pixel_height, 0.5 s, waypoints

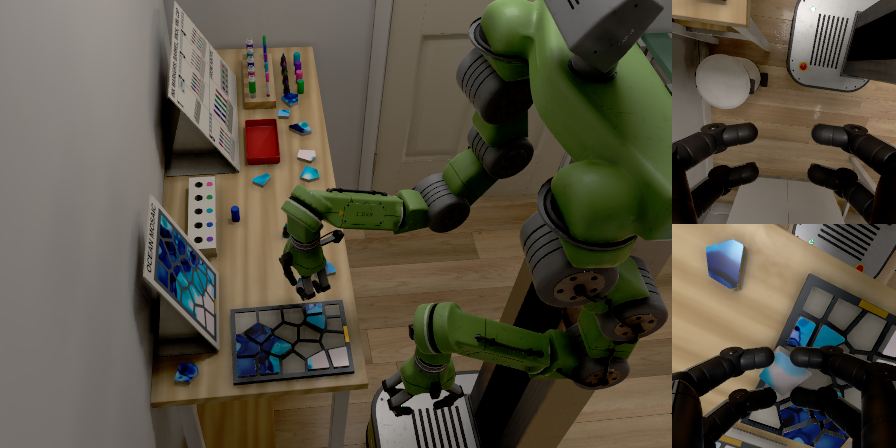R -17 1215 888, -1 100 1, 55 1 -84, 11, tips 19 -14 131, 18 13 131, -18 12 131, -18 -14 131. L 206 1176 599, 0 100 0, 98 0 21, 40, tips 19 28 131, 18 -28 130, -18 -28 131, -18 28 130. Base. Camera 1302, 3 75 66, 100 -4 0

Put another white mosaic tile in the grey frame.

R334306070499477499489t500505497i500490494m500490494r500509495 L418401126i500500500m500500500r500500500 B500500500
